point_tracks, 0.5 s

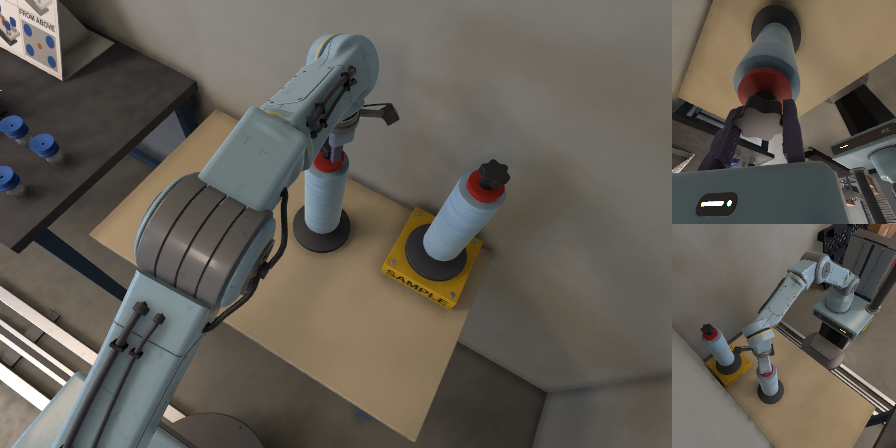R -3 -129 713, -6 46 88, 44 81 -39, 46. Camera 1648, 7 -46 -88
0: (338.0, 104.8, 0.607)
1: (325.7, 139.7, 0.726)
2: (341.4, 166.2, 0.701)

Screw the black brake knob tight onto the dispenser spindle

0: (334.8, 105.2, 0.606)
1: (327.3, 141.3, 0.725)
2: (334.3, 165.3, 0.701)
